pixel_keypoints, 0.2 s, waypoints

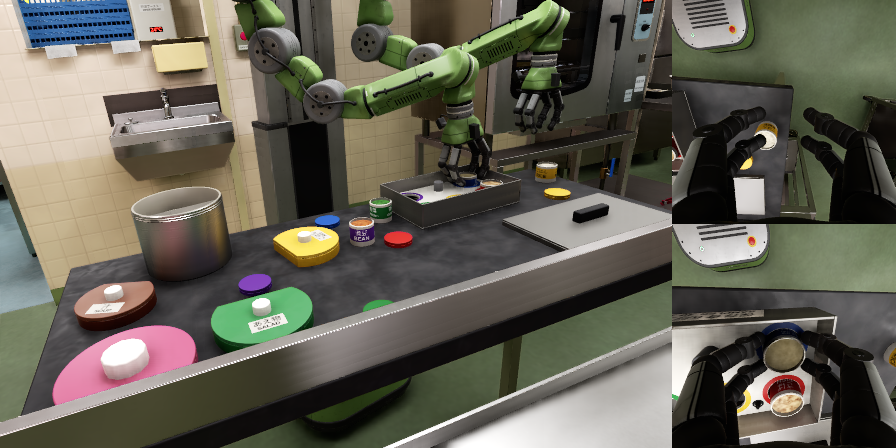R 318 -117 1068, 21 88 42, 88 -36 31, 39, tips 19 -28 146, 18 27 146, -18 28 146, -18 -28 146. L 531 -259 1155, 8 92 39, 90 -23 36, 41, tips 19 29 146, 18 -28 146, -18 -29 146, -18 29 146. Base. Camera 376, -7 -92 -39

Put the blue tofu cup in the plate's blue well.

R624355499618433498639420500t500499500i500502500m500500500r500500500 L703282500708350501689355499t500499500i500500500m500500500r500501500 B500500500
